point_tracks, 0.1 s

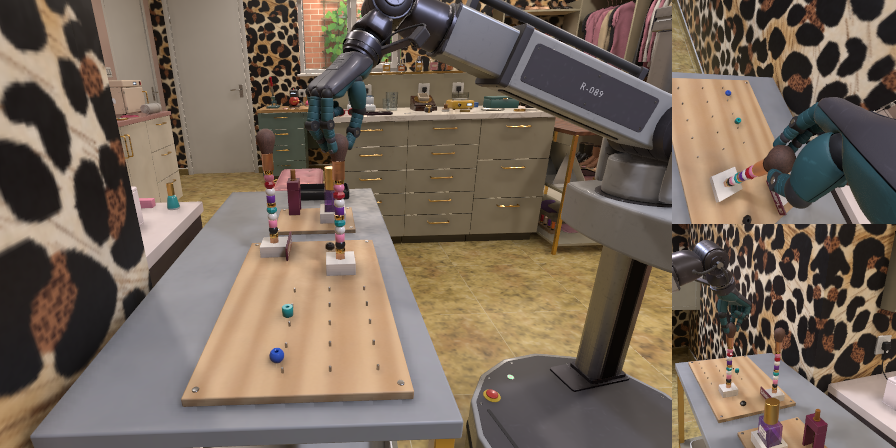R 5 -128 614, 3 93 36, -79 23 -56, 23, tips 14 29 121, 24 67 122, 6 68 122, -8 29 70, -16 30 61. Base. Camera 316, -2 -94 -35
0: (336.4, 59.2, 0.571)
1: (348.8, 140.2, 0.626)
2: (327.2, 143.5, 0.601)
3: (0.014, 0.029, 0.121)
4: (0.024, 0.067, 0.122)
5: (0.006, 0.068, 0.122)
6: (-0.008, 0.029, 0.070)
7: (-0.016, 0.030, 0.061)
base: (0.000, 0.000, 0.000)

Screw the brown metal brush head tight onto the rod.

0: (336.7, 59.1, 0.570)
1: (347.1, 141.1, 0.617)
2: (330.0, 142.4, 0.609)
3: (0.019, 0.059, 0.107)
4: (0.022, 0.051, 0.118)
5: (0.005, 0.051, 0.116)
6: (-0.008, 0.028, 0.066)
7: (-0.016, 0.030, 0.058)
